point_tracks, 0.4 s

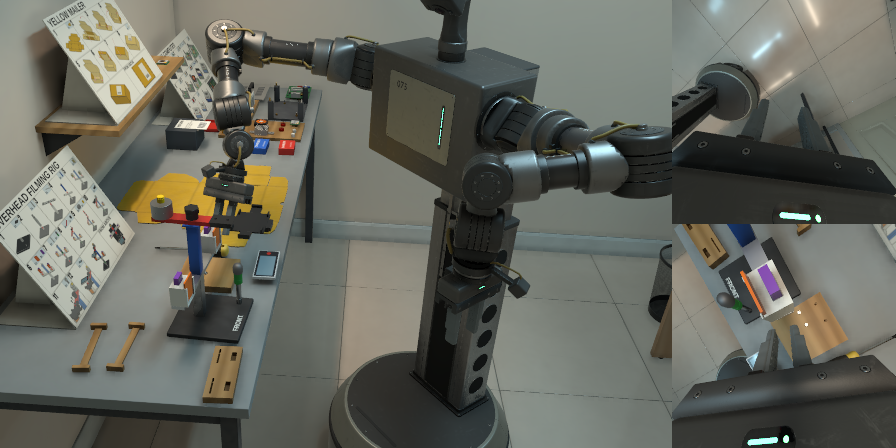R -280 12 1648, -21 98 5, -93 -21 32, 18. L 220 186 1179, -4 86 51, -79 29 -55, 42. Base. Camera 1002, 4 -86 -50
0: (229.9, 179.8, 1.642)
1: (226.9, 229.8, 1.642)
2: (213.3, 226.4, 1.654)
10: (470.6, 272.7, 1.118)
11: (448.8, 336.2, 1.162)
12: (473.1, 323.0, 1.196)
base: (0.000, 0.000, 0.000)

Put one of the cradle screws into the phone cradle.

0: (203.0, 210.2, 1.704)
1: (210.6, 257.3, 1.684)
2: (195.1, 257.7, 1.680)
10: (471.0, 273.1, 1.118)
11: (449.1, 336.6, 1.162)
12: (473.4, 323.4, 1.196)
